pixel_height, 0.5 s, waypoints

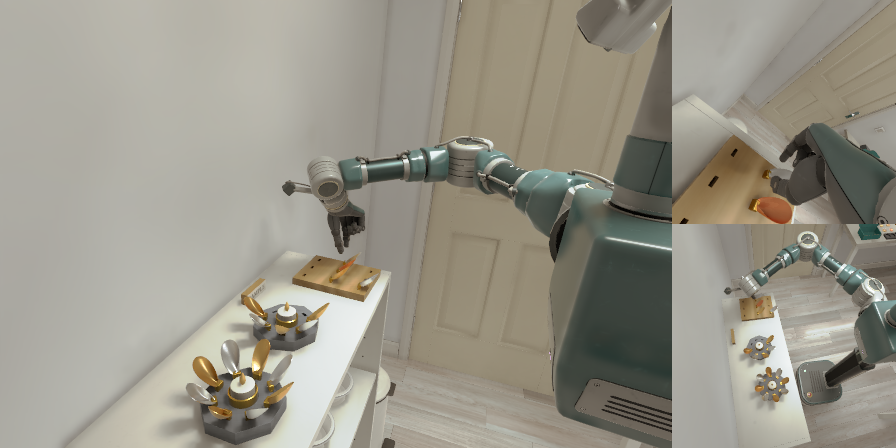R 43 416 933, 15 99 -6, 37 0 93, 12, tips 15 28 124, 15 66 125, 7 44 74, -10 40 65, -21 39 59. Camera 490, 2 36 93, 100 -6 0

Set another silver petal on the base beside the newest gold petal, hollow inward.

R344258036500500500500t500500500i500500500m500500499r500500500l500500500
